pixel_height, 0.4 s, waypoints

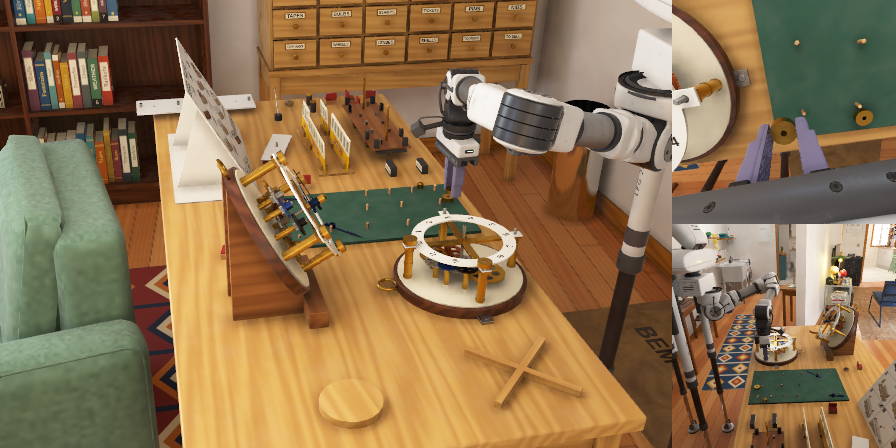R 258 744 1543, -1 100 0, -29 -1 96, 26. Base. Camera 848, 1 48 88, 100 -2 0

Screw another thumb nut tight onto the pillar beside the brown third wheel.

R447189133500428499474 B500500500
